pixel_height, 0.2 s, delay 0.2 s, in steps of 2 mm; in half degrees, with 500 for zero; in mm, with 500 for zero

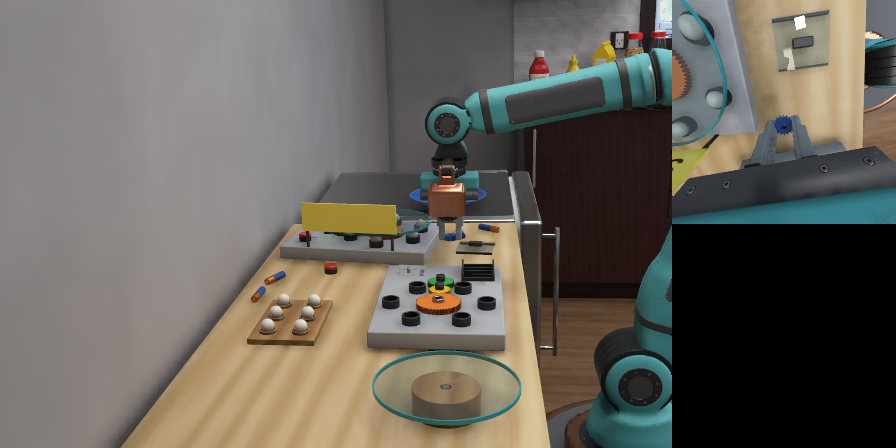R 200 467 1501, 0 100 1, 98 0 -18, 22. Camera 1392, -2 28 96, 100 6 0

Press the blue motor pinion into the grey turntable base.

R442254461499499501478
